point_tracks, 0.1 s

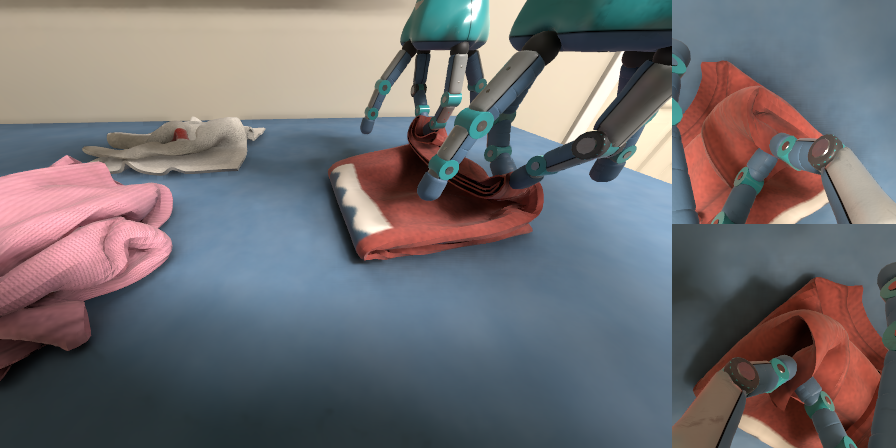R 113 -130 290, 0 79 61, 18 60 -78, 1, tips 0 2 121, 76 0 122, 0 16 121, -75 0 122. L 140 -34 167, 0 80 61, 19 60 -78, 0, tips 0 -3 120, 75 0 121, 0 -16 121, -75 0 122. Base. Head 9 37. Camera 147, 0 -80 -61
0: (451.9, -10.4, 0.216)
1: (418.4, 120.1, 0.298)
2: (426.3, 124.2, 0.282)
3: (0.000, 0.002, 0.121)
4: (0.076, 0.000, 0.122)
5: (0.000, 0.016, 0.121)
6: (-0.075, 0.000, 0.122)
10: (668.9, -85.2, 0.094)
11: (535.0, 182.9, 0.159)
12: (512.3, 171.3, 0.175)
13: (0.000, -0.003, 0.120)
14: (0.075, 0.000, 0.121)
15: (0.000, -0.016, 0.121)
16: (-0.075, 0.000, 0.122)
base: (0.000, 0.000, 0.000)
head: (0.149, 0.650)

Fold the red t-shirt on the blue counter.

0: (443.1, -10.5, 0.216)
1: (412.0, 120.5, 0.297)
2: (419.2, 124.4, 0.281)
3: (0.000, 0.024, 0.102)
4: (0.076, 0.000, 0.121)
5: (0.000, -0.018, 0.096)
10: (649.4, -85.5, 0.094)
11: (523.5, 182.7, 0.159)
12: (501.9, 171.1, 0.175)
13: (0.000, -0.023, 0.102)
14: (0.076, 0.000, 0.121)
15: (0.000, 0.017, 0.097)
